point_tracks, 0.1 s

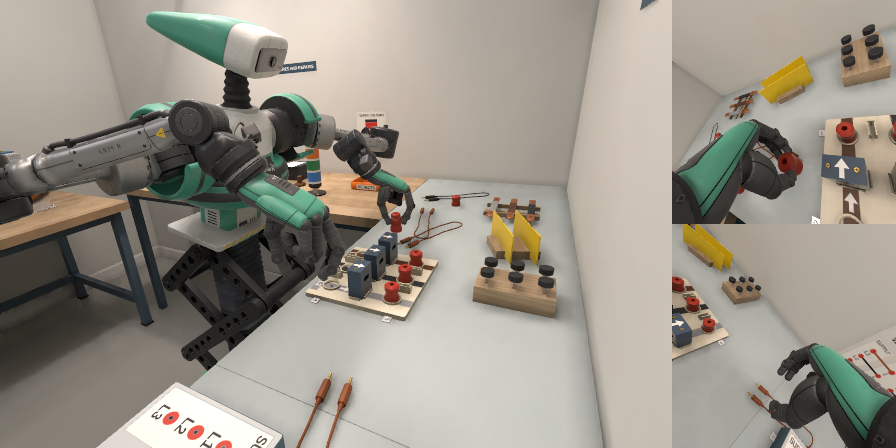R -42 58 485, 6 93 35, 99 0 -17, 38, tips 15 20 124, 23 73 126, 6 74 125, -10 40 66, -21 39 60. L 153 -12 917, 8 94 34, -99 11 -9, 22, tips 15 -29 124, 24 -67 125, 6 -66 125, -10 -42 56, -22 -41 51. Base. Camera 1216, -6 -93 -36
0: (295.3, 179.5, 0.443)
1: (283.3, 265.2, 0.490)
2: (324.9, 266.2, 0.481)
3: (0.015, 0.020, 0.124)
4: (0.023, 0.073, 0.126)
5: (0.006, 0.074, 0.125)
6: (-0.010, 0.040, 0.066)
7: (-0.021, 0.039, 0.060)
10: (393.4, 172.1, 0.877)
11: (386.6, 219.1, 0.916)
12: (402.3, 217.2, 0.919)
13: (0.015, -0.029, 0.124)
14: (0.024, -0.067, 0.125)
15: (0.006, -0.066, 0.125)
16: (-0.010, -0.042, 0.056)
17: (-0.022, -0.041, 0.051)
base: (0.000, 0.000, 0.000)

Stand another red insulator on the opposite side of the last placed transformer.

0: (294.9, 179.8, 0.443)
1: (282.9, 265.5, 0.490)
2: (324.7, 266.5, 0.480)
10: (378.0, 173.0, 0.859)
11: (374.1, 220.5, 0.898)
12: (384.3, 219.2, 0.902)
13: (0.017, -0.044, 0.120)
14: (0.022, -0.058, 0.123)
15: (0.006, -0.058, 0.122)
16: (-0.011, -0.042, 0.056)
